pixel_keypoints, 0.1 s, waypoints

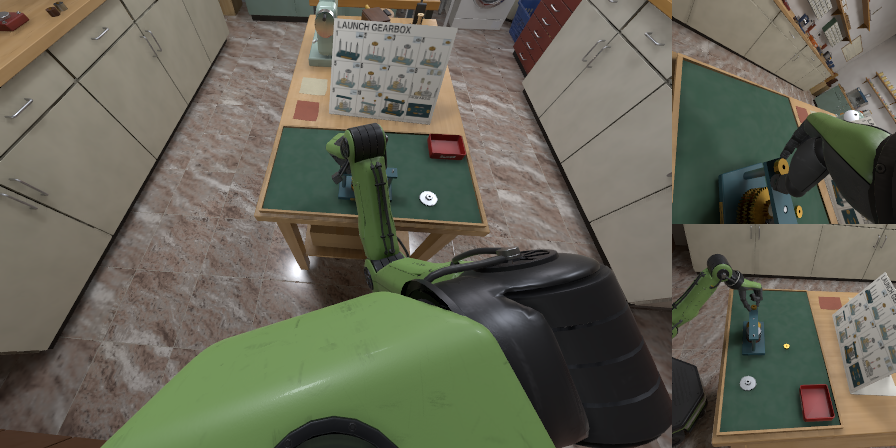R 24 -171 661, 23 26 94, -62 -70 35, 15, tips 16 26 124, 16 67 126, 6 44 68, -10 41 60. Base. Camera 639, 0 -45 -89

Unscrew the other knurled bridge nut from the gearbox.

R520365511508421495508403505t499498500i500502500m500499505r500500506 B500500500
